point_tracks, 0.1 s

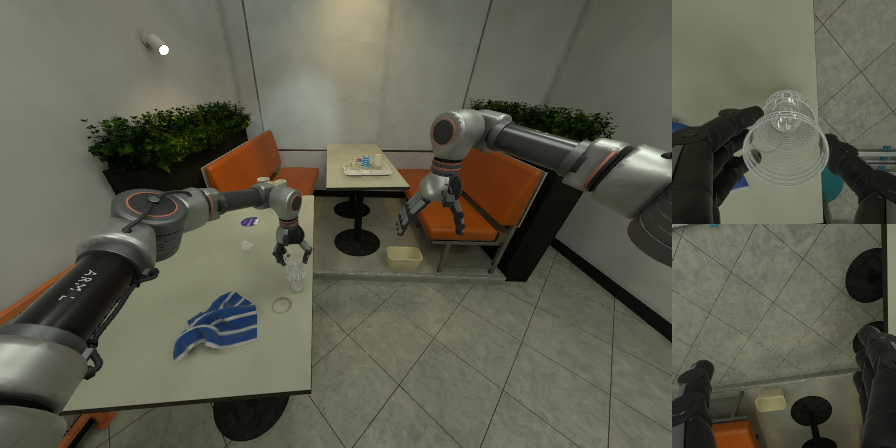R 241 9 577, 0 85 53, -99 -7 11, 126, tips 0 -75 145, 23 74 147, 0 74 147, -23 74 147. L -151 122 795, -2 82 57, 99 9 -9, 60, tips 0 42 145, 23 -27 147, 0 -36 147, -23 -28 147. Base. Camera 677, 0 -85 -53
0: (440.4, 182.5, 0.513)
1: (458.5, 228.4, 0.569)
2: (399.7, 224.4, 0.585)
3: (0.000, -0.075, 0.145)
4: (0.023, 0.074, 0.147)
5: (0.000, 0.074, 0.147)
6: (-0.023, 0.074, 0.147)
10: (289.1, 230.2, 0.727)
11: (303.4, 258.6, 0.791)
12: (281.5, 256.3, 0.798)
13: (0.000, 0.042, 0.145)
14: (0.023, -0.027, 0.147)
15: (0.000, -0.036, 0.147)
16: (-0.023, -0.028, 0.147)
base: (0.000, 0.000, 0.000)

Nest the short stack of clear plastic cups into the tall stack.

0: (440.5, 182.5, 0.513)
1: (458.6, 228.4, 0.569)
2: (399.8, 224.4, 0.585)
10: (289.9, 234.0, 0.734)
11: (303.6, 261.8, 0.799)
12: (282.6, 259.5, 0.806)
13: (0.000, 0.040, 0.145)
14: (0.023, -0.025, 0.147)
16: (-0.023, -0.027, 0.147)
